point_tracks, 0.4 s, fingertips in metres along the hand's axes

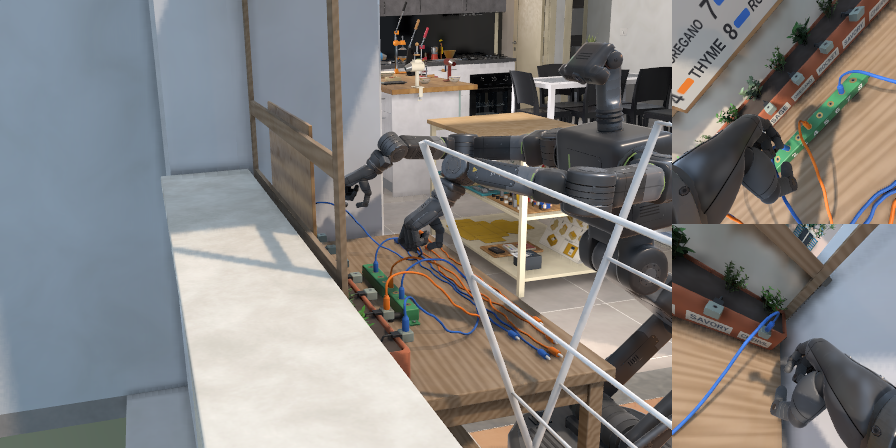R 48 -47 2208, -7 95 30, -99 -10 6, 12, tips 18 28 106, 18 66 108, 6 43 74, -10 40 66, -22 39 59. L 208 69 1746, 13 95 27, 99 -13 -1, 11, tips 18 -28 106, 18 -65 108, 6 -44 74, -10 -40 66, -21 -39 59. Base. Camera 685, -4 -96 -27
0: (354.1, 168.5, 2.173)
1: (356.0, 207.8, 2.207)
2: (345.6, 206.8, 2.209)
3 thumb: (0.018, 0.028, 0.106)
4 index: (0.018, 0.066, 0.108)
5 middle: (0.006, 0.043, 0.074)
6 ring: (-0.010, 0.040, 0.066)
7 little: (-0.022, 0.039, 0.059)
10: (417.3, 203.5, 1.713)
11: (428.5, 251.0, 1.746)
12: (415.6, 252.6, 1.746)
13 thumb: (0.018, -0.028, 0.106)
14 index: (0.018, -0.065, 0.108)
15 middle: (0.006, -0.044, 0.074)
16 ring: (-0.010, -0.040, 0.066)
17 little: (-0.021, -0.039, 0.059)
base: (0.000, 0.000, 0.000)

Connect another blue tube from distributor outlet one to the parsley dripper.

0: (373.6, 176.9, 2.160)
1: (374.8, 211.8, 2.225)
2: (364.3, 211.3, 2.223)
10: (447.8, 215.5, 1.671)
11: (462.3, 266.4, 1.672)
12: (448.9, 268.5, 1.670)
13 thumb: (0.018, -0.029, 0.106)
